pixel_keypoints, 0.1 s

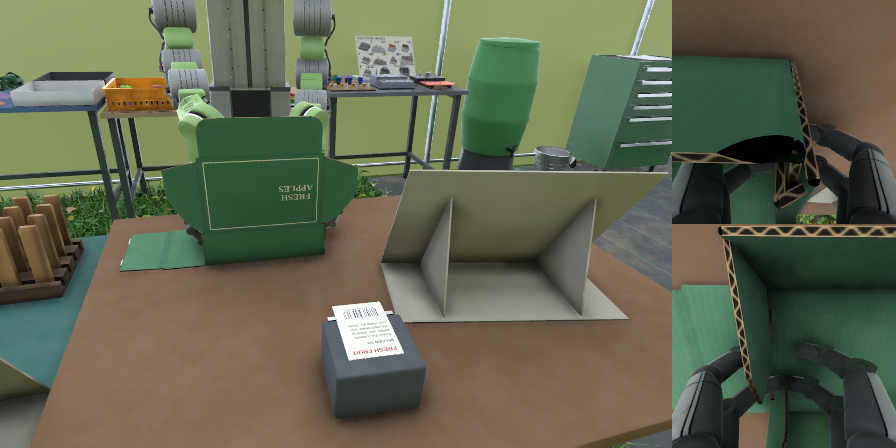R -268 37 950, -3 90 44, 96 -9 25, 28, tips 19 -24 142, 18 21 141, -18 6 134, -18 -8 135. L -47 18 1000, 7 99 8, 97 -9 23, 11, tips 19 16 130, 18 -11 128, -18 -12 128, -18 14 130. Base. Camera 486, 3 -89 -45

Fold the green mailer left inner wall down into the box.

R374456509360534504398528513t499483505i500517504m500490494r500511493 L475434499484511499474512500i500501499m500500500r500500500 B500500500
